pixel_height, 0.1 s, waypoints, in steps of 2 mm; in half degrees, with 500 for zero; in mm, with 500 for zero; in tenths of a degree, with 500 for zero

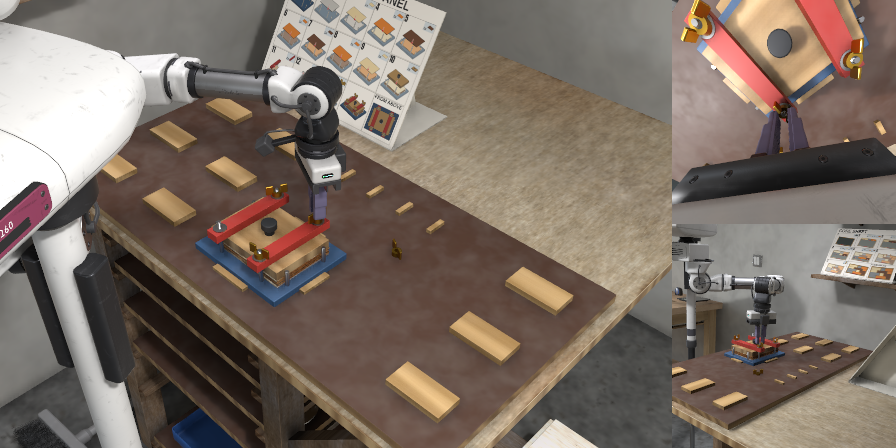R -29 853 1087, -1 100 0, -31 0 95, 12. Base. Camera 1837, 0 63 77, 100 0 0

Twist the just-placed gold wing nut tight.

R317207492500504500488 B500500500
